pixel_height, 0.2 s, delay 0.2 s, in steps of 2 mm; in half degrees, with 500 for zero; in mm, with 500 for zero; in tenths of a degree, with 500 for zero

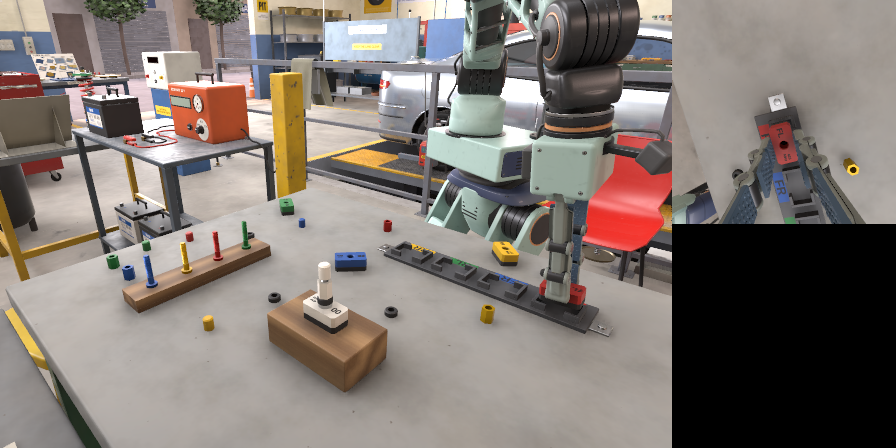R 280 268 453, 13 99 0, -67 9 -73, 25. Base. Camera 1201, 0 39 92, 100 1 0

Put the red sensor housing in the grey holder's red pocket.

R559279464499500500475
